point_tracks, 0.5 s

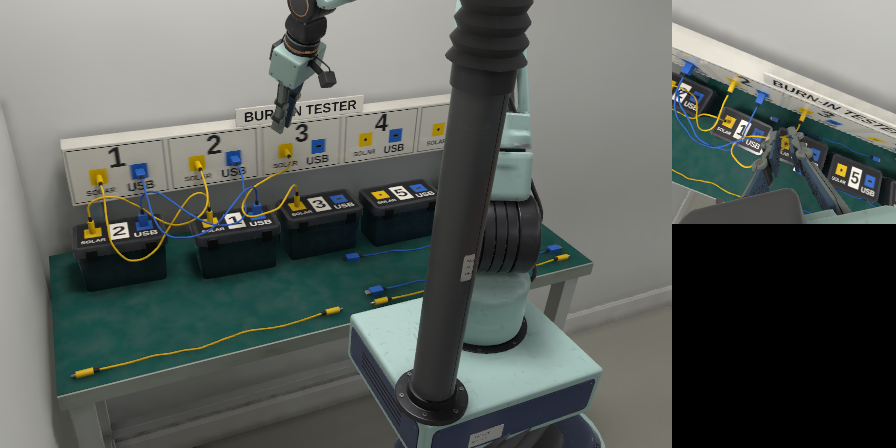R -109 -211 1273, -25 61 75, 51 -57 64, 15. Camera 795, 4 -85 -52
0: (293.1, 72.4, 1.183)
1: (276.4, 123.2, 1.262)
2: (286.2, 115.3, 1.284)

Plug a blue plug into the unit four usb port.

0: (358.5, 67.9, 1.256)
1: (344.0, 121.0, 1.325)
2: (346.1, 112.1, 1.350)
